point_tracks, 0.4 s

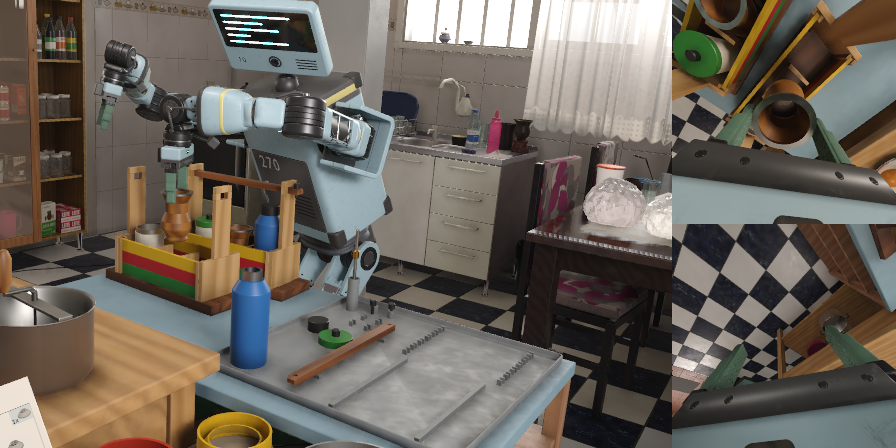R -686 -295 2132, -29 95 13, 38 24 -89, 110. L -388 -72 1770, -7 97 24, -10 23 -97, 77. Base. Camera 1397, 7 -97 -23
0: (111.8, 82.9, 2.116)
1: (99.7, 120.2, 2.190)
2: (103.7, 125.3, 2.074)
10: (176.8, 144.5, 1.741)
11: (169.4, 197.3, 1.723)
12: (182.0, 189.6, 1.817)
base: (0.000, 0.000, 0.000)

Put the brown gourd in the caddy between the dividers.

0: (111.8, 83.0, 2.116)
1: (99.7, 120.3, 2.190)
2: (103.7, 125.4, 2.074)
10: (176.4, 161.8, 1.750)
11: (169.8, 214.1, 1.736)
12: (181.0, 206.4, 1.821)
